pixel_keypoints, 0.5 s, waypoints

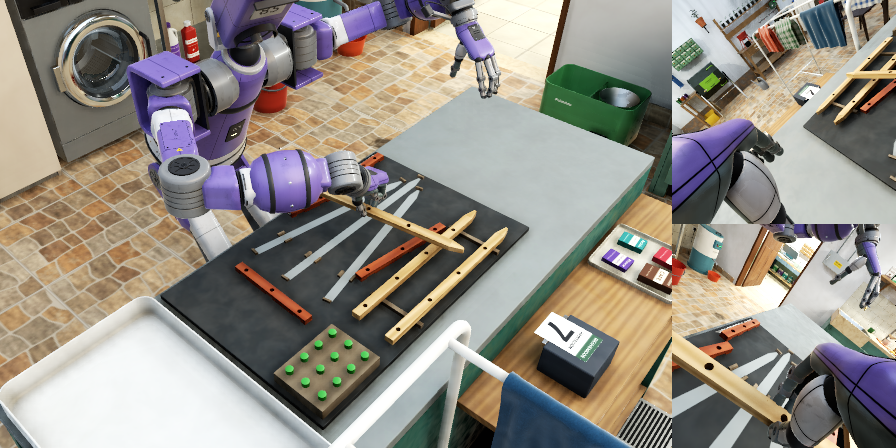R 70 -40 1457, 8 67 74, 54 -65 54, 15, tips 15 30 124, 23 59 125, 6 59 125, -10 43 56. L 322 -341 1585, 0 76 65, -54 -55 64, 96, tips 15 12 123, 21 -106 124, 4 -106 125, -13 -107 122. Base. Camera 1007, 0 -76 -65

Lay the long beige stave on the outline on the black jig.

R529409505527474506528465502t502520493i499490496m500491496r500500500 L638219500
